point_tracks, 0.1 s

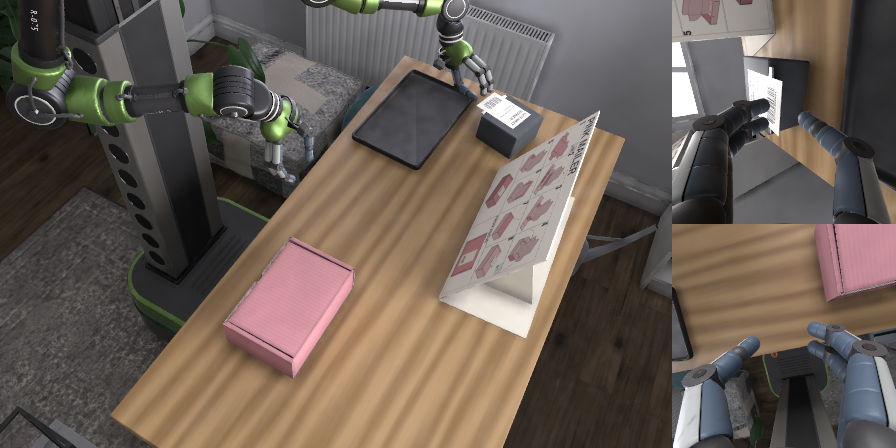R -81 -123 1244, 26 71 65, -62 65 -45, 52, tips 0 -36 145, 12 34 146, -12 34 146. L 369 -340 1535, 53 84 9, -40 15 90, 31, tips 0 25 145, 12 -24 146, -12 -24 147. Base. Camera 1900, 3 -60 -80
0: (277.6, 116.8, 1.166)
1: (307.4, 153.9, 1.261)
2: (285.0, 174.7, 1.228)
3: (0.000, -0.036, 0.145)
4: (0.012, 0.034, 0.146)
5: (-0.012, 0.034, 0.146)
10: (454.1, 50.8, 1.524)
11: (471.9, 94.6, 1.558)
12: (484.2, 87.6, 1.512)
13: (0.000, 0.025, 0.145)
14: (0.012, -0.024, 0.146)
15: (-0.012, -0.024, 0.147)
base: (0.000, 0.000, 0.000)

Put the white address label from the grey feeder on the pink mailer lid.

0: (277.7, 116.7, 1.166)
1: (307.5, 153.7, 1.261)
2: (285.2, 174.6, 1.228)
3: (0.000, -0.035, 0.146)
4: (0.012, 0.033, 0.146)
5: (-0.012, 0.034, 0.147)
10: (454.2, 50.9, 1.524)
11: (472.1, 94.7, 1.559)
12: (484.3, 87.7, 1.512)
14: (0.012, -0.023, 0.147)
15: (-0.012, -0.024, 0.146)
base: (0.000, 0.003, 0.000)
